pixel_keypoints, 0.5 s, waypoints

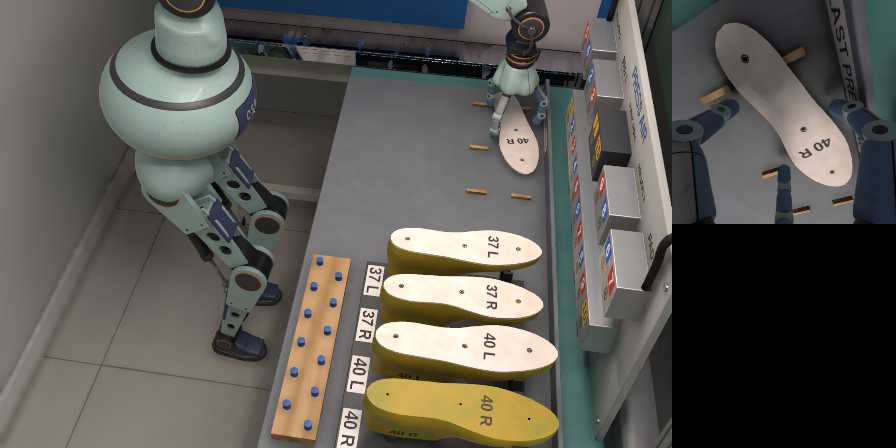R 377 -233 1702, 0 68 74, 45 66 -60, 111, tips 0 -64 147, 55 32 147, -55 32 146. Base. Camera 1137, 0 -68 -74

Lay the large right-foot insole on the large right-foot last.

R678284508652323508687377506t500500500i501500500m500500500 B500500500
